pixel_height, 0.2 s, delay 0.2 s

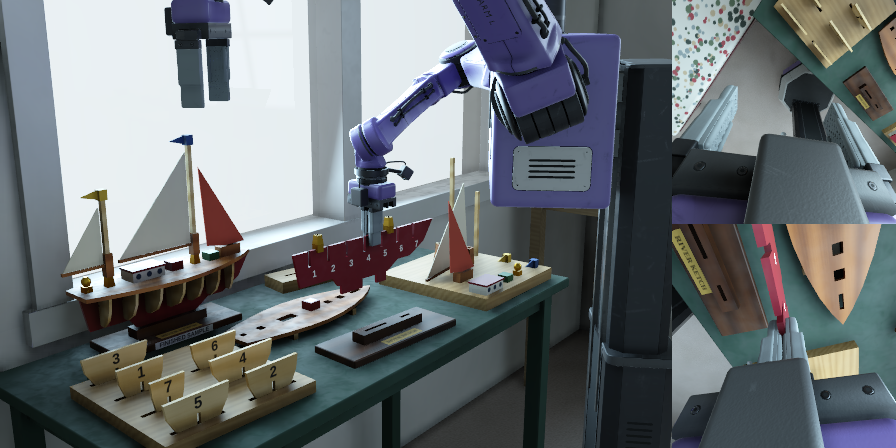R 68 423 1575, 0 100 1, -68 -1 74, 5. L -174 79 1049, 0 100 0, 18 0 98, 94. Base. Camera 598, 0 24 97, 100 2 0

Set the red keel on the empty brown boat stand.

R393262150499498500495 L205094519 B500500500
